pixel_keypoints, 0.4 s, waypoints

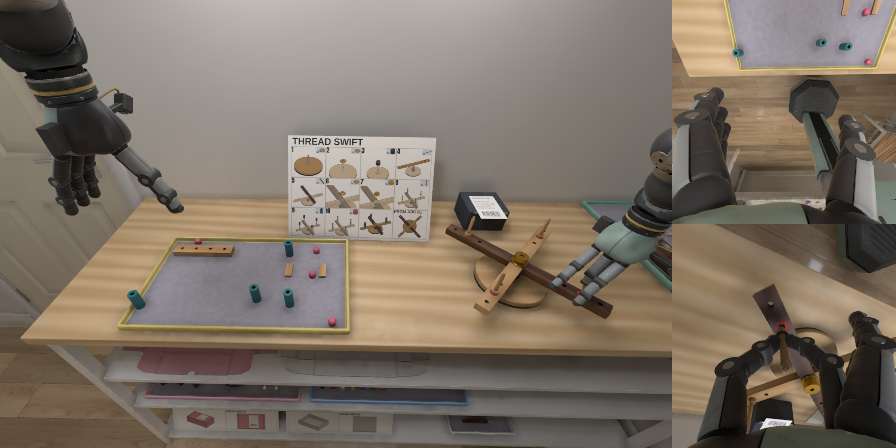R 542 120 630, -6 78 62, -91 20 -35, 2, tips 0 -12 144, 23 78 145, 0 8 146, -23 89 140. L -316 -36 449, 0 77 64, 99 7 -9, 126, tips 0 76 145, 23 -74 147, 0 -74 147, -23 -74 147. Base. Camera 613, 0 -77 -64

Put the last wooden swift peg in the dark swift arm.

R789524508754585505749587508t500514493i500500500m500478488r500500500 L248346500 B500500500
